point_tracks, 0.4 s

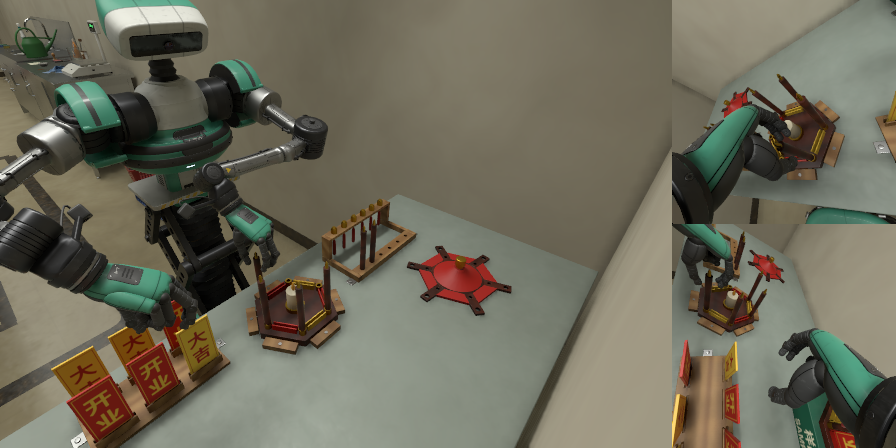R -282 159 577, 1 83 56, 98 -13 17, 52, tips 15 13 124, 24 80 125, 6 81 125, -10 40 66, -22 39 59. L -187 91 838, 0 84 54, -93 -20 32, 33, tips 15 -23 124, 23 -70 125, 6 -71 126, -10 -42 60, -22 -40 55. Base. Camera 689, -1 -83 -55
0: (137.4, 264.8, 0.510)
1: (137.6, 325.2, 0.571)
2: (184.8, 317.2, 0.583)
3: (0.015, 0.013, 0.124)
4: (0.024, 0.080, 0.125)
5: (0.006, 0.081, 0.125)
6: (-0.010, 0.040, 0.066)
7: (-0.022, 0.039, 0.059)
10: (248.9, 218.2, 0.774)
11: (246.2, 259.0, 0.847)
12: (265.4, 264.2, 0.830)
13: (0.015, -0.023, 0.124)
14: (0.023, -0.070, 0.125)
15: (0.006, -0.071, 0.126)
16: (-0.010, -0.042, 0.060)
17: (-0.022, -0.040, 0.055)
base: (0.000, 0.000, 0.000)

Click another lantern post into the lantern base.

0: (137.7, 265.1, 0.510)
1: (137.7, 325.5, 0.571)
2: (184.9, 317.4, 0.584)
6: (-0.010, 0.041, 0.065)
7: (-0.021, 0.039, 0.059)
10: (253.5, 195.6, 0.754)
11: (250.3, 239.2, 0.827)
12: (270.3, 244.5, 0.809)
13: (0.016, -0.021, 0.124)
14: (0.023, -0.071, 0.125)
16: (-0.010, -0.041, 0.065)
17: (-0.021, -0.039, 0.060)
